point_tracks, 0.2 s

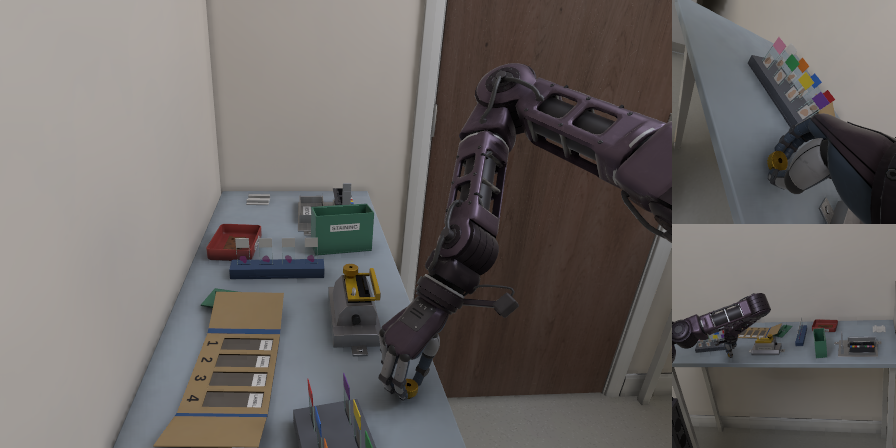R 99 218 636, -3 91 41, -81 22 -55, 20, tips 12 23 104, 20 56 105, 5 55 105, -8 33 54, -18 33 49. Base. Camera 476, 3 -91 -41
0: (417.2, 309.2, 0.587)
1: (418.3, 377.0, 0.647)
2: (397.1, 388.9, 0.625)
3: (0.012, 0.023, 0.104)
4: (0.020, 0.056, 0.105)
5: (0.005, 0.055, 0.105)
6: (-0.008, 0.033, 0.054)
7: (-0.018, 0.033, 0.049)
base: (0.000, 0.000, 0.000)

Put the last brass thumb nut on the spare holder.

0: (417.1, 309.5, 0.587)
1: (414.2, 379.4, 0.643)
2: (401.3, 386.8, 0.630)
3: (0.013, 0.035, 0.101)
4: (0.019, 0.050, 0.103)
5: (0.005, 0.049, 0.103)
6: (-0.008, 0.033, 0.052)
7: (-0.017, 0.033, 0.048)
